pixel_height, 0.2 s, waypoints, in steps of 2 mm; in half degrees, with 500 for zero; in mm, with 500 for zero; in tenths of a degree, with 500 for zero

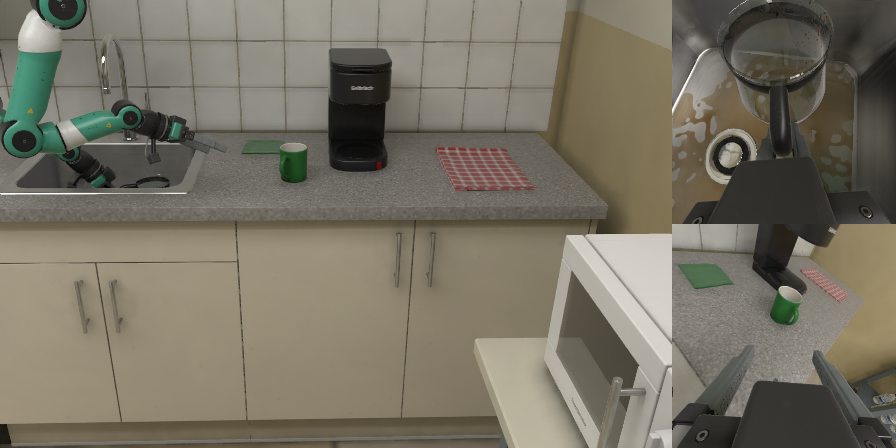R -314 596 1673, 75 50 44, 62 -30 -72, 80. L -615 850 1855, 55 82 18, 31 0 -95, 17. Base. Camera 1644, 1 44 90, 100 -1 0

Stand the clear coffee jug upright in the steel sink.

R212148524 L128207395500500499483 B500500500
